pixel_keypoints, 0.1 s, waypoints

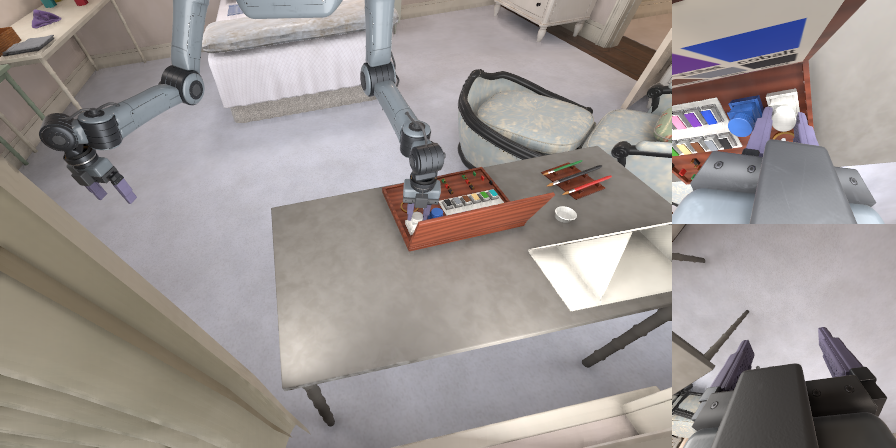R -629 -81 900, 9 65 75, -97 -12 22, 94. L 243 -26 940, 9 65 75, -98 -7 18, 33. Base. Camera 789, -9 -65 -75

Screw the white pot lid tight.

R252407500 L585441501574481508586491494 B500500500
